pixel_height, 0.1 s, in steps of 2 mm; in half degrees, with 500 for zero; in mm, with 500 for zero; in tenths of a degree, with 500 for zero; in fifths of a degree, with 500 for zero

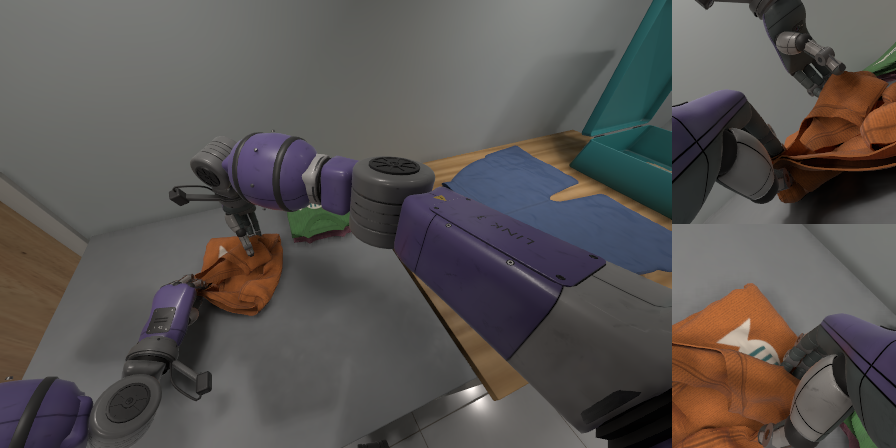R -210 430 330, 21 88 -42, -39 47 79, 53, tips 15 13 124, 21 81 125, 4 81 125, -13 81 122. L -295 462 225, -16 75 64, 4 65 -76, 0, tips 12 -44 122, 18 -57 126, 3 -57 126, -13 -50 122. Base. Head -11 47. Camera 1282, 0 73 68, 100 0 0

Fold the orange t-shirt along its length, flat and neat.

R247241431502500501504t500498500i500502500m500501500r500501500 L201292410t508475487i502521491m502511495 B500500500 E501500
